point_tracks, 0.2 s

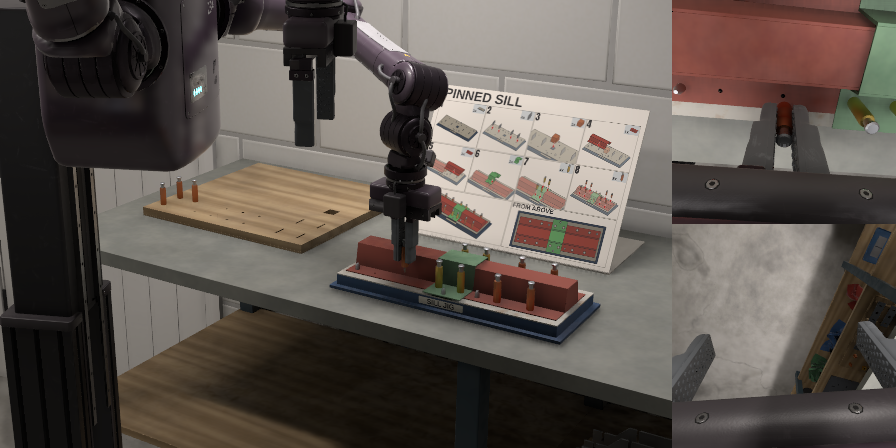R -23 -115 1259, 0 94 34, 18 -33 93, 110. L 114 50 1856, 1 94 34, 84 18 -52, 11. Base. Camera 746, -1 -94 -33
0: (313.4, 13.2, 1.219)
1: (302.7, 135.5, 1.199)
2: (325.4, 107.0, 1.319)
10: (404.5, 183.9, 1.815)
11: (411.8, 254.7, 1.848)
12: (395.6, 251.2, 1.864)
base: (0.000, 0.000, 0.000)

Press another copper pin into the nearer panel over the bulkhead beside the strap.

0: (313.4, 13.1, 1.219)
1: (302.8, 135.3, 1.199)
2: (325.4, 106.8, 1.319)
10: (404.2, 186.3, 1.817)
11: (408.6, 256.5, 1.852)
12: (398.1, 254.2, 1.862)
